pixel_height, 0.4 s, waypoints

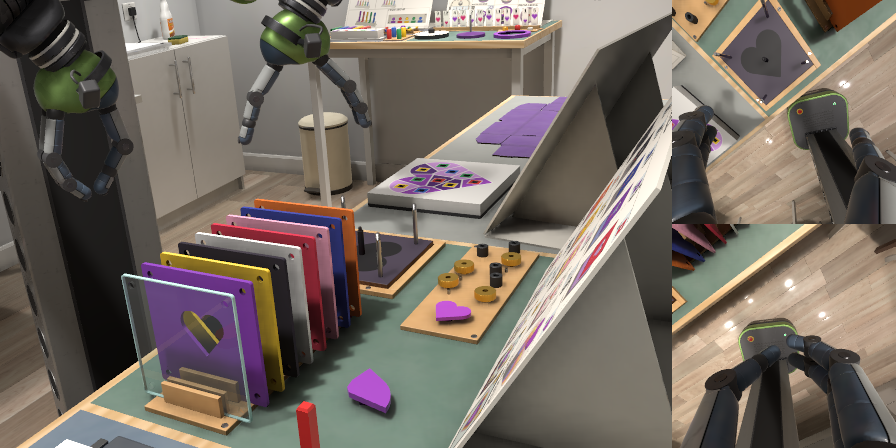R -310 247 837, -6 100 -4, -83 -7 -55, 6, tips 0 -12 145, 12 11 147, -12 11 147. L -62 237 988, 2 100 -2, -97 1 -25, 126, tips 0 82 142, 12 -81 143, -12 -81 143. Base. Camera 414, -3 36 93, 100 8 0

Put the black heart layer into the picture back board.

R089183167500500500501t500500500i500501500m500501500 L304127177500500500500t500500500i500500500m500500500 B590433614
